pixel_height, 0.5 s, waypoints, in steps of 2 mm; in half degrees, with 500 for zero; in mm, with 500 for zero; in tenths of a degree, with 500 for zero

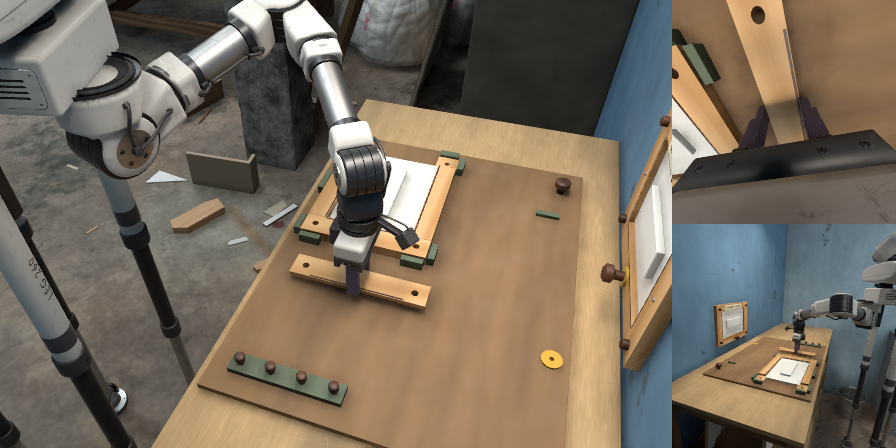R 26 716 645, 0 100 0, -34 0 -94, 44. Base. Camera 1594, -1 68 74, 100 2 0

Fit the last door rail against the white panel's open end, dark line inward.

R367229467501499501488 B500500500
